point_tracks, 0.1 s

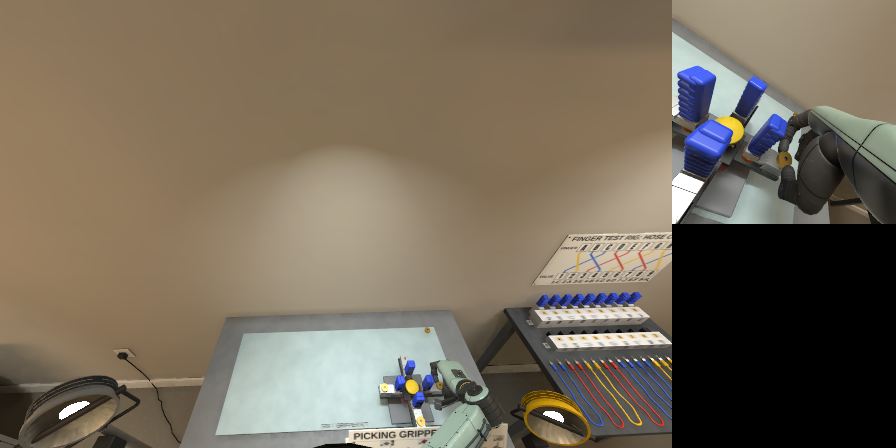R 364 568 847, 0 80 60, 9 -60 80, 4, tips 13 39 129, 32 72 131, 8 54 89, -13 49 79. Base. Camera 1071, 0 -80 -60
0: (449.0, 370.5, 0.775)
1: (440.3, 389.6, 0.837)
2: (438.5, 381.7, 0.857)
3: (0.013, 0.039, 0.129)
4: (0.032, 0.072, 0.131)
5: (0.008, 0.054, 0.089)
6: (-0.013, 0.049, 0.079)
base: (0.000, 0.000, 0.000)

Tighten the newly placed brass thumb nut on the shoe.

0: (449.0, 370.6, 0.775)
1: (440.2, 389.0, 0.839)
2: (438.7, 382.5, 0.855)
3: (0.021, 0.041, 0.127)
4: (0.027, 0.070, 0.129)
